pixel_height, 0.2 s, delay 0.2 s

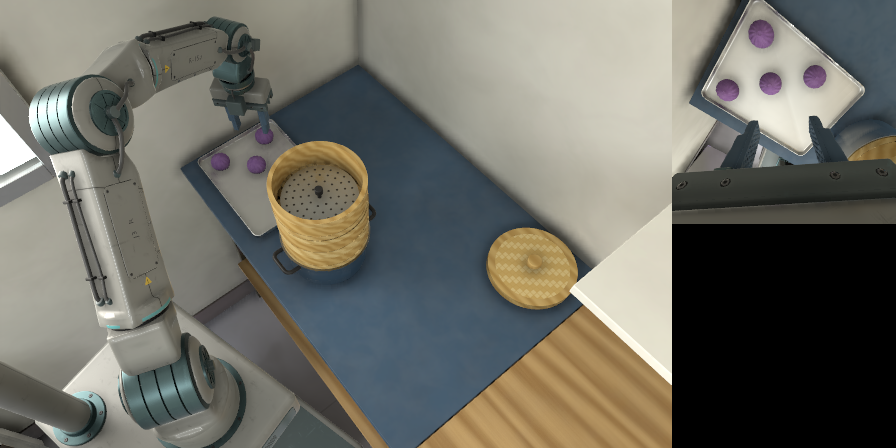R -228 861 761, 1 100 -1, 98 -1 -20, 54. Camera 1042, -5 86 51, 100 5 0

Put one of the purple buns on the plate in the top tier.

R256121111500493500500
